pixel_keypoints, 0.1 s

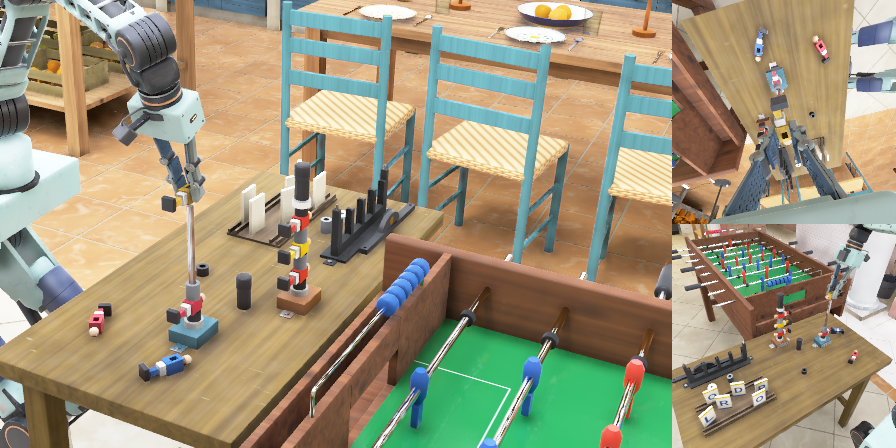R -241 -61 1562, 11 71 70, -90 -22 37, 20. Base. Camera 931, 4 -90 -44

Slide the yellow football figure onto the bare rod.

R336363502357450504347447500 B500500500
